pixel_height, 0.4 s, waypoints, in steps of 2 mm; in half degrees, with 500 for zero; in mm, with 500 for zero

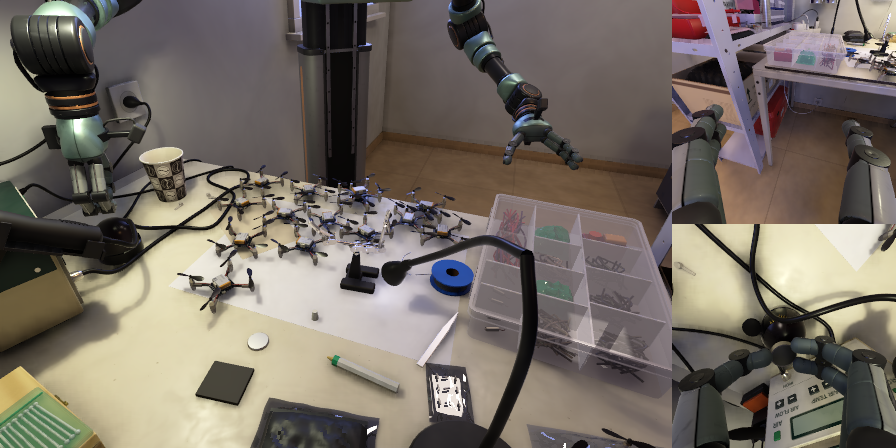R -369 304 519, -3 100 -6, 32 -4 -94, 18, tips 0 -20 130, 12 15 131, -12 16 131. L 475 359 817, -12 33 -94, -99 3 14, 126, tips 0 75 145, 12 -74 147, -12 -74 147. Camera 1134, 0 55 84, 100 1 0

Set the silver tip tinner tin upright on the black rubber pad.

R111191425509525502486t500503499i500499500m500496498 L540159388500500500500
